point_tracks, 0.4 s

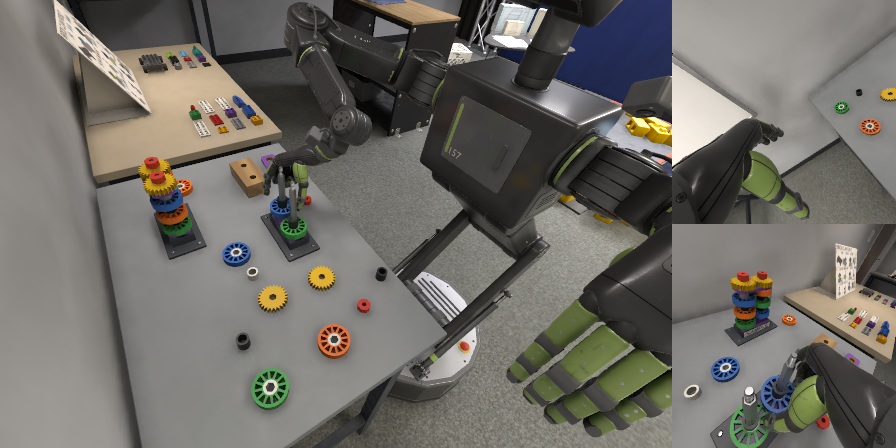R -121 -60 712, -28 88 39, -85 -42 32, 49, tips 15 3 124, 15 91 125, 7 43 74, -10 40 65, -21 39 59. L 202 104 278, -7 70 71, 84 -34 41, 96, tips 15 12 123, 21 -106 124, 4 -106 125, -13 -107 122, -28 -104 102. Base. Camera 565, 7 -70 -71
0: (293.7, 144.8, 0.666)
1: (293.8, 202.6, 0.701)
2: (269.4, 190.7, 0.723)
3: (0.015, 0.003, 0.124)
4: (0.015, 0.091, 0.125)
5: (0.007, 0.043, 0.074)
6: (-0.010, 0.040, 0.065)
7: (-0.021, 0.039, 0.059)
10: (681.4, 256.8, 0.192)
11: (598.0, 311.2, 0.302)
12: (525.8, 376.9, 0.254)
13: (0.015, 0.012, 0.123)
14: (0.021, -0.106, 0.124)
15: (0.004, -0.106, 0.125)
16: (-0.013, -0.107, 0.122)
17: (-0.028, -0.104, 0.102)
base: (0.000, 0.000, 0.000)

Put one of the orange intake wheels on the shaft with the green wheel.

0: (293.1, 130.8, 0.643)
1: (293.4, 191.3, 0.679)
2: (268.0, 179.3, 0.701)
3: (0.015, 0.002, 0.124)
4: (0.014, 0.091, 0.125)
6: (-0.010, 0.041, 0.065)
7: (-0.021, 0.039, 0.060)
